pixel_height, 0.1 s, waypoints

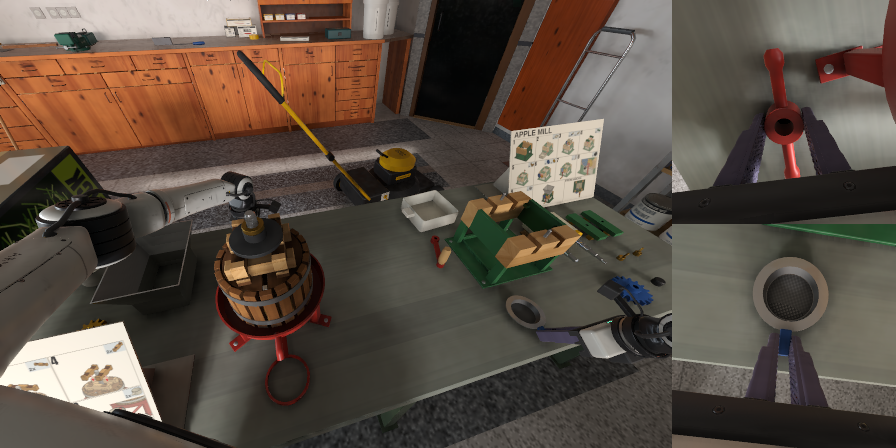R 514 614 249, -10 92 38, 97 0 25, 13. L -243 615 503, 0 100 0, 12 0 -99, 44. Base. Head 15 44. Camera 637, 0 70 72, 100 0 0

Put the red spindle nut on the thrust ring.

R550331039500499500488 L257248041500499500490 E499500
